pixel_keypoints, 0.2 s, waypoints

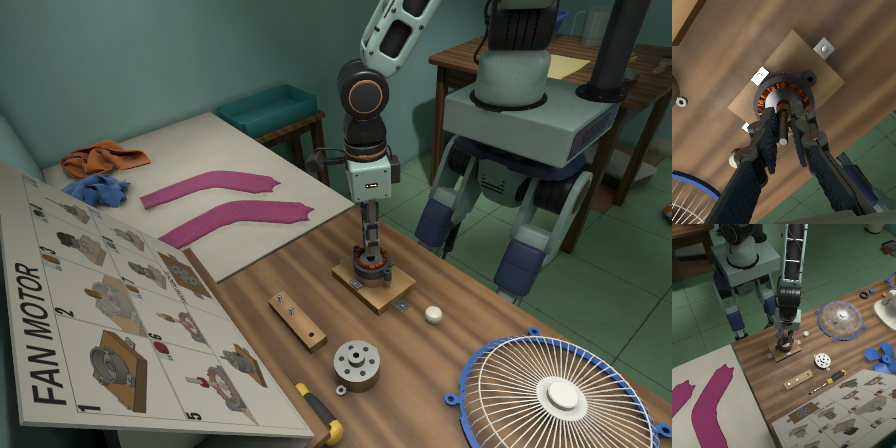R 64 32 700, 10 78 62, -9 -61 79, 15. Base. Camera 1338, -10 -77 -63

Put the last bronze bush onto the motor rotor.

R530443500536538491531512508 B500500500
